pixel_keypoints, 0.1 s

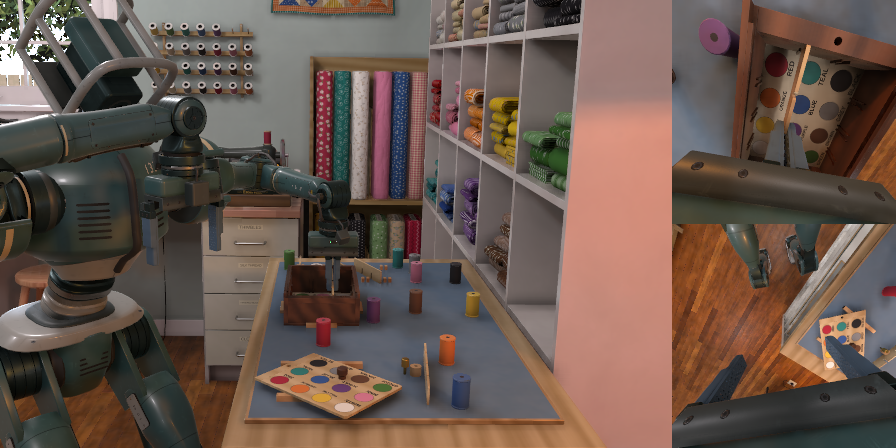R -238 41 1140, -1 98 22, 66 -16 74, 110. L -8 138 1645, -2 97 23, -100 -1 -2, 3. Base. Camera 560, 1 -98 -22

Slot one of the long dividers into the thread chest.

R347425500 L496521502491597502499597502 B500500500
